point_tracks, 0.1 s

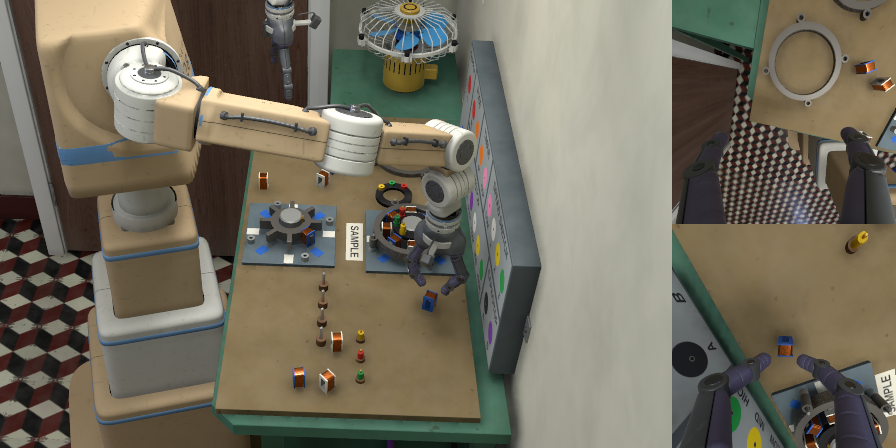R 178 109 1628, -3 75 66, -90 -31 31, 29, tips 0 -23 145, 0 23 146. L -121 -327 1966, -3 75 66, 26 65 -72, 126, tips 0 75 146, 0 -74 147. Base. Camera 2049, 3 -75 -66
0: (439.8, 234.0, 1.549)
1: (445.4, 287.5, 1.620)
2: (420.2, 278.4, 1.636)
3: (0.000, -0.023, 0.145)
4: (0.000, 0.023, 0.146)
10: (279.1, 25.1, 1.886)
11: (287.3, 92.1, 1.913)
12: (273.1, 57.1, 2.018)
13: (0.000, 0.075, 0.146)
14: (0.000, -0.074, 0.147)
base: (0.000, 0.000, 0.000)

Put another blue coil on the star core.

0: (438.1, 240.7, 1.559)
1: (443.8, 293.5, 1.631)
2: (418.7, 284.4, 1.646)
4: (0.000, 0.022, 0.146)
10: (279.2, 25.1, 1.886)
11: (287.3, 92.1, 1.913)
12: (273.2, 57.0, 2.018)
